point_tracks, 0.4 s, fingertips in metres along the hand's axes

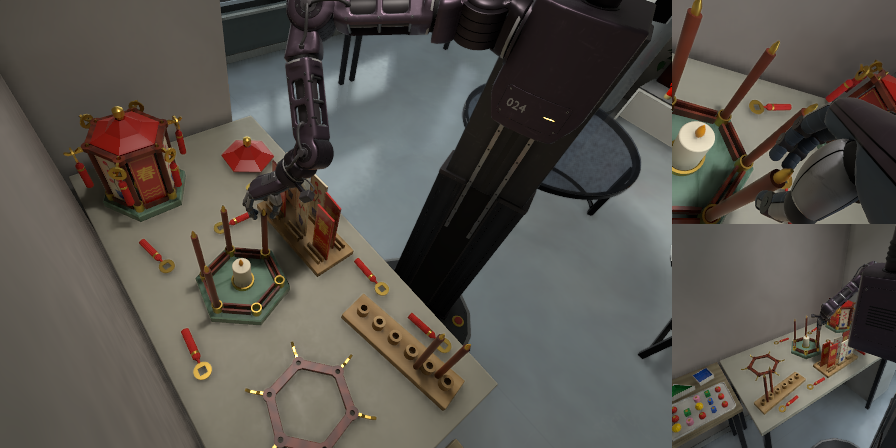R -164 -23 894, -14 65 74, -99 -7 -12, 25, tips 13 20 104, 20 58 105, 5 58 105, -9 34 55, -18 33 49. Base. Camera 910, 12 -61 -78
0: (262.6, 173.3, 0.804)
1: (272.7, 213.6, 0.896)
2: (252.5, 212.1, 0.891)
3 thumb: (0.013, 0.020, 0.104)
4 index: (0.020, 0.058, 0.105)
5 middle: (0.005, 0.058, 0.105)
6 ring: (-0.009, 0.034, 0.055)
7 little: (-0.018, 0.033, 0.049)
base: (0.000, 0.000, 0.000)

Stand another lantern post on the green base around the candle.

0: (275.0, 155.8, 0.742)
1: (284.4, 200.4, 0.835)
2: (262.8, 200.1, 0.827)
7 little: (-0.017, 0.033, 0.049)
